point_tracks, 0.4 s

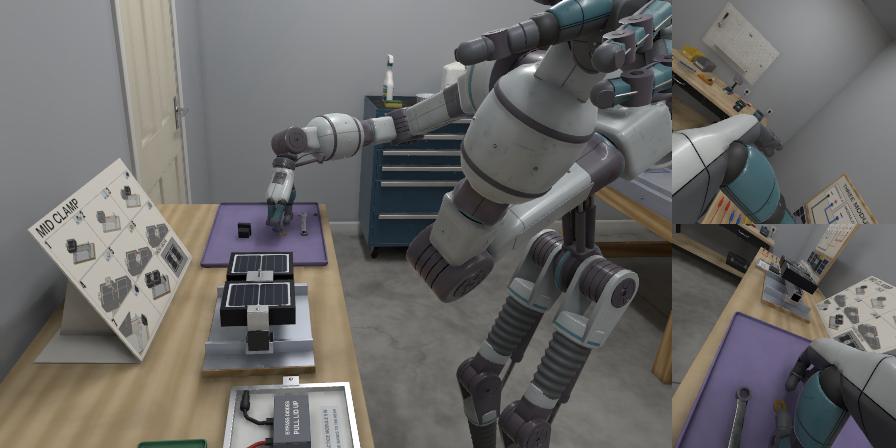R -154 13 1470, -3 92 39, -28 36 -89, 18, tips 24 31 134, 26 85 135, 9 54 93. L 156 -130 404, -88 36 -31, -44 -35 83, 119, tips 21 14 152, 30 -130 154, 6 -130 154. Base. Camera 612, 3 -92 -39
0: (280.6, 187.6, 1.423)
1: (283.7, 224.9, 1.487)
2: (278.7, 229.9, 1.453)
3: (0.024, 0.031, 0.134)
4: (0.026, 0.085, 0.135)
5: (0.009, 0.054, 0.093)
10: (640.0, 21.5, 0.442)
11: (475.3, 50.8, 0.461)
12: (612.3, 66.4, 0.347)
13: (0.021, 0.014, 0.152)
14: (0.030, -0.130, 0.154)
15: (0.006, -0.130, 0.154)
base: (0.000, 0.000, 0.000)

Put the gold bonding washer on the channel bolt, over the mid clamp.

0: (281.1, 194.6, 1.431)
1: (284.1, 231.5, 1.495)
2: (279.2, 236.6, 1.461)
3: (0.024, 0.031, 0.133)
4: (0.026, 0.085, 0.136)
5: (0.008, 0.054, 0.093)
10: (639.8, 21.5, 0.442)
11: (475.1, 50.8, 0.461)
12: (612.1, 66.4, 0.347)
13: (0.021, 0.013, 0.152)
